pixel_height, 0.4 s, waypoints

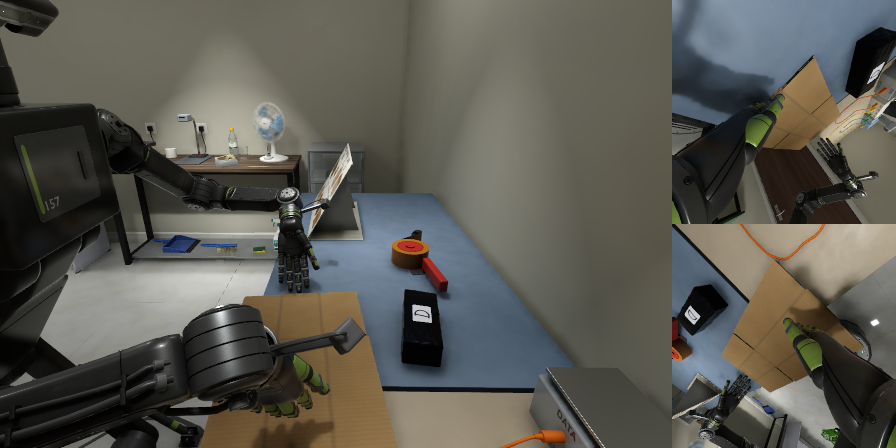R -68 343 413, -4 17 98, 16 97 -17, 28, tips 55 104 75, 27 142 100, 5 153 102, -18 145 98, -40 123 85. L -98 383 773, 3 -17 -98, -14 -98 17, 27, tips 55 -104 74, 26 -140 101, 4 -152 103, -17 -145 98, -40 -124 84. Base. Camera 498, 0 37 93, 100 0 0

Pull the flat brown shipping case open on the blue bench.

R273366153499498500499t500500500i500503496m500500500r500499501l500500500 L290253120520495502501t500501501i501497496m499497496r499500500l500499499
